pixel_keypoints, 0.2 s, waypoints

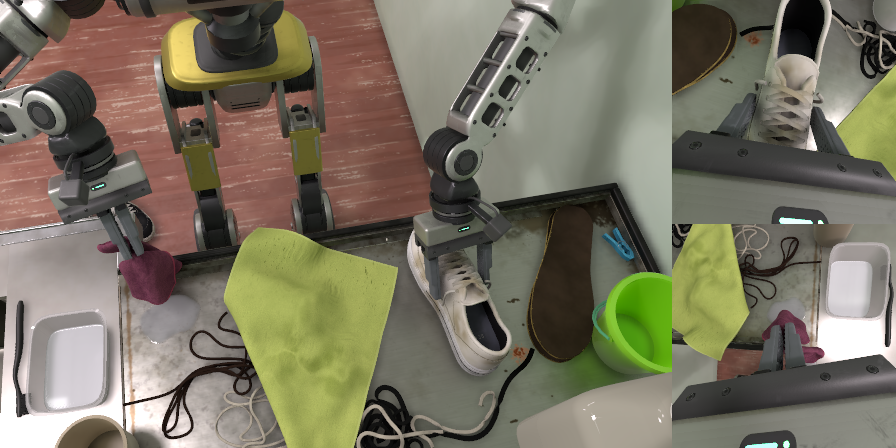R -277 31 773, 20 82 54, -90 37 -23, 5. L 185 88 857, 15 86 49, -95 26 -17, 69. Camera 1741, 4 -45 -89

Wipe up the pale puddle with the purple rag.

R258418500307527501284539499 L618482500597597500645574500
